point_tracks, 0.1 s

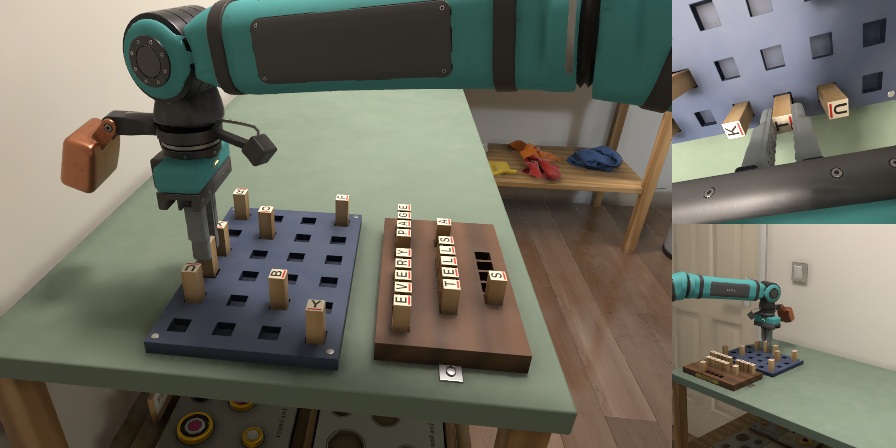R -158 24 631, 0 87 48, -12 48 -87, 17. Camera 371, 1 -87 -49
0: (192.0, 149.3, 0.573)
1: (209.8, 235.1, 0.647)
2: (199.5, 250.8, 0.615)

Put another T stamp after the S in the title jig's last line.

0: (192.3, 111.5, 0.551)
1: (208.3, 208.0, 0.617)
2: (202.5, 215.9, 0.600)
